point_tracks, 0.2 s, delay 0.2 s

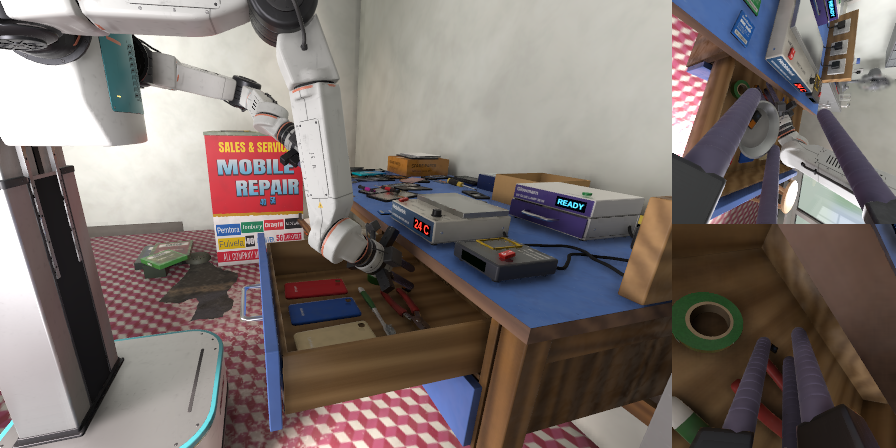R 165 126 720, 69 42 59, 50 -87 4, 31. L 0 -131 777, 73 64 -24, 46 -73 -50, 78. Camera 374, 2 -95 -30
0: (373.8, 258.2, 0.649)
1: (399.4, 285.7, 0.719)
2: (409.9, 266.8, 0.721)
10: (301.7, 144.7, 0.806)
11: (344.0, 155.5, 0.752)
12: (326.2, 186.7, 0.802)

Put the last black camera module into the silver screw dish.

0: (376.5, 262.8, 0.664)
1: (401.8, 289.6, 0.732)
2: (412.3, 271.1, 0.734)
10: (301.8, 144.8, 0.806)
11: (343.9, 156.0, 0.753)
12: (326.4, 186.5, 0.801)
